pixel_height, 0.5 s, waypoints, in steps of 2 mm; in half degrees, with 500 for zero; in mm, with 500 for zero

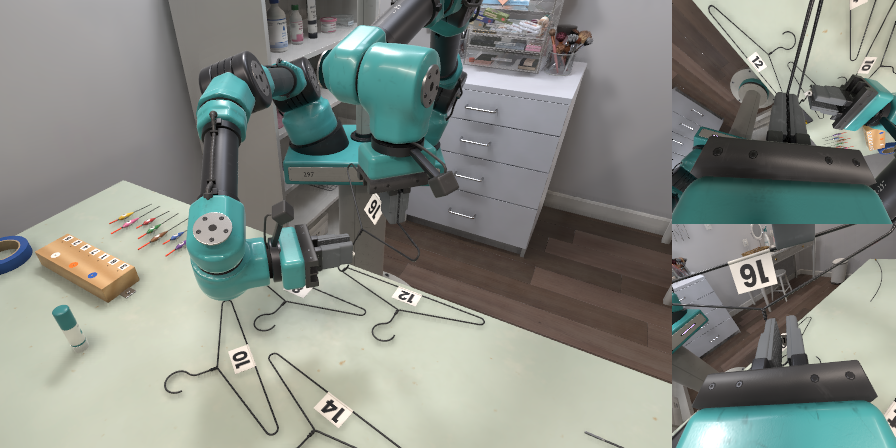R 3 432 533, 97 3 24, 24 1 -97, 10. L 77 353 525, 0 100 -1, -96 0 -28, 2. Camera 1409, -1 58 81, 100 2 0

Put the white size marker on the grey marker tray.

R336246492500500500497 L392209528500500500498
